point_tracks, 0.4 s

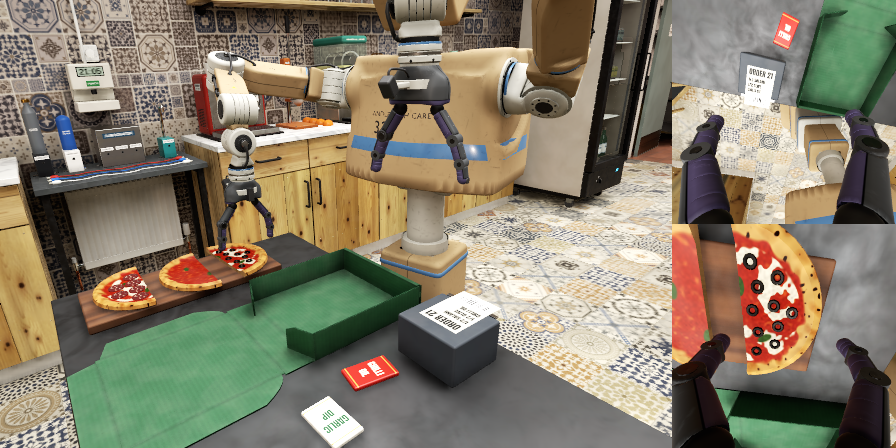R -219 35 1052, 1 95 32, 76 -22 62, 116, tips 0 -67 146, 0 66 147. L 123 -85 652, 4 94 35, -77 -19 61, 126, tips 0 75 146, 0 -74 147. Base. Camera 465, -4 -94 -35
0: (241.9, 189.8, 1.013)
1: (220.5, 244.2, 1.010)
2: (269.4, 230.8, 1.094)
3: (0.000, -0.067, 0.146)
4: (0.000, 0.066, 0.147)
10: (417.8, 84.9, 0.610)
11: (376.2, 162.5, 0.697)
12: (461.6, 173.3, 0.608)
13: (0.000, 0.075, 0.146)
14: (0.000, -0.074, 0.147)
base: (0.000, 0.000, 0.000)

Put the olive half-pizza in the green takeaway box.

0: (239.0, 205.8, 1.037)
1: (217.8, 258.9, 1.033)
2: (266.2, 244.8, 1.117)
4: (0.000, 0.067, 0.147)
10: (417.7, 84.8, 0.611)
11: (376.0, 162.4, 0.697)
12: (461.4, 173.1, 0.608)
